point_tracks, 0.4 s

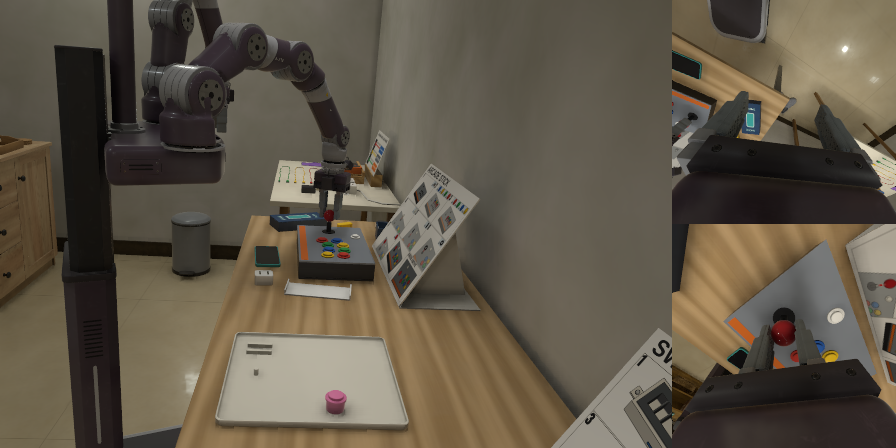R -18 -30 1553, -7 96 28, 94 16 -30, 32. L -368 -304 1681, -7 96 28, -41 -29 87, 94. Base. Camera 1380, 7 -96 -28
0: (331.9, 171.7, 1.519)
1: (320.5, 211.3, 1.561)
2: (337.5, 214.1, 1.545)
10: (217.4, 85.7, 1.647)
11: (213.0, 123.0, 1.730)
12: (221.0, 127.8, 1.631)
base: (0.000, 0.000, 0.000)

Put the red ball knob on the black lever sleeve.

0: (331.7, 171.9, 1.519)
1: (318.3, 211.5, 1.559)
2: (339.6, 214.2, 1.547)
10: (217.5, 85.8, 1.647)
11: (213.1, 123.0, 1.730)
12: (221.1, 127.8, 1.632)
